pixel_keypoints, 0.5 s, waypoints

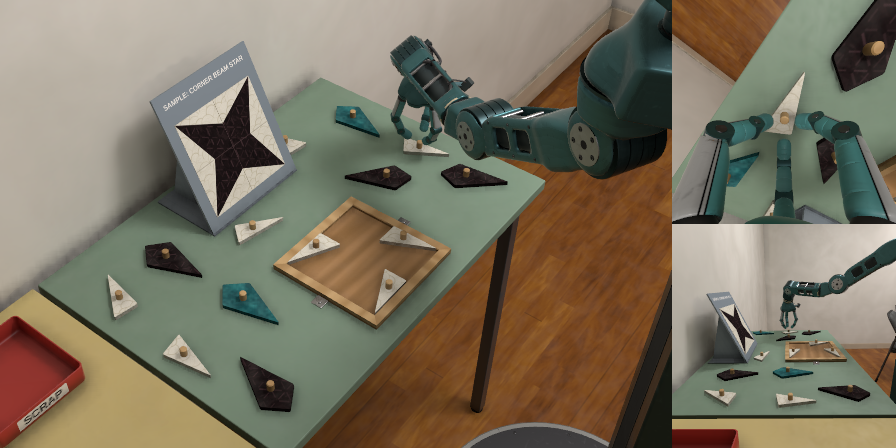R 176 -194 1986, 0 72 70, -46 62 -64, 30, tips 0 -23 152, 21 12 153, -20 12 153. Base. Camera 1290, 0 -72 -69

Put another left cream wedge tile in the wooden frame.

R585294501587351502577374500i499500500m500500500
